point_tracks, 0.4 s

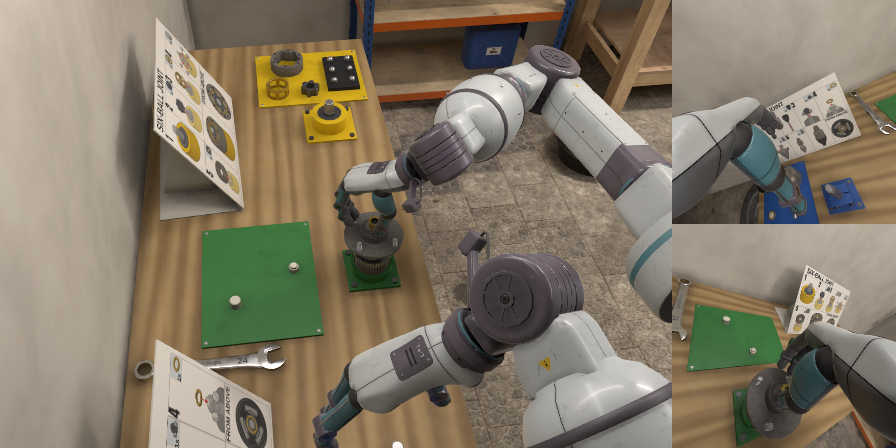R 55 -7 1214, -3 64 76, -86 -41 31, 40, tips 21 26 154, 34 86 155, 9 86 155. L 58 222 731, -1 66 76, 96 -22 20, 119, tips 21 14 152, 30 -130 154, 6 -130 154. Base. Camera 1876, 1 -66 -76
0: (367.5, 176.6, 1.123)
1: (376.5, 225.9, 1.205)
2: (349.8, 213.5, 1.224)
3: (0.021, 0.026, 0.154)
4: (0.034, 0.086, 0.155)
5: (0.009, 0.086, 0.155)
10: (391.7, 361.9, 0.640)
11: (438.4, 395.3, 0.745)
12: (327.4, 428.3, 0.717)
13: (0.021, 0.014, 0.152)
14: (0.030, -0.130, 0.154)
15: (0.006, -0.130, 0.154)
base: (0.000, 0.000, 0.000)

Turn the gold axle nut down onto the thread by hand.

0: (356.5, 167.6, 1.139)
1: (364.6, 216.3, 1.223)
2: (341.0, 205.4, 1.239)
3: (0.021, 0.032, 0.153)
5: (0.008, 0.087, 0.155)
10: (391.1, 362.1, 0.641)
11: (437.8, 395.4, 0.745)
12: (326.8, 428.4, 0.718)
